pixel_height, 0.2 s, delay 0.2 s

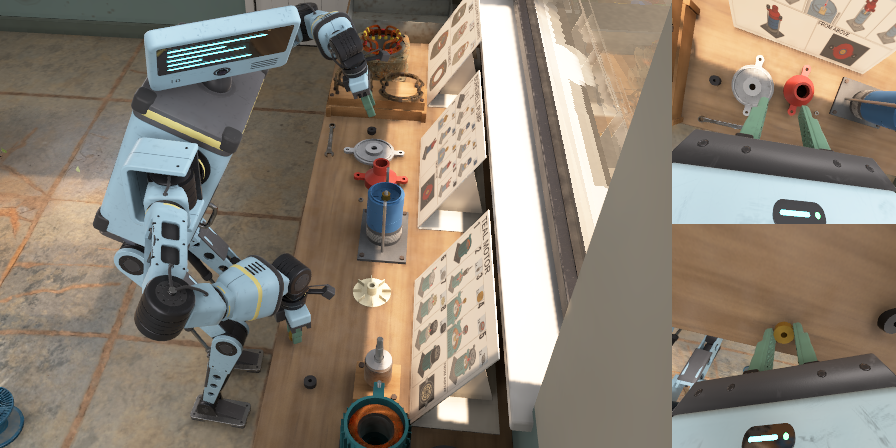R -101 1340 1053, 0 100 1, 39 1 -92, 26. L 97 1128 1689, 34 94 0, -2 0 -100, 43. Base. Camera 1360, 0 68 73, 100 0 0

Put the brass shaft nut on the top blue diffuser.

R294325042500489499474 L370106232 B500500500
